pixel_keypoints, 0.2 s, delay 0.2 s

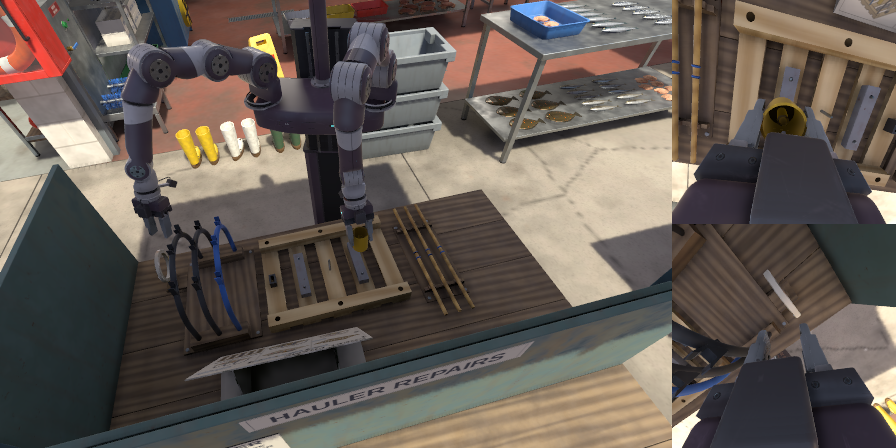R -556 24 1100, -2 83 56, -97 -15 20, 44. L 79 47 1124, 15 86 48, -96 24 -13, 53. Base. Camera 1033, -5 -66 -75

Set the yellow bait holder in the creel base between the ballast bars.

R314461500 L492482493488534494507528492 B500500500
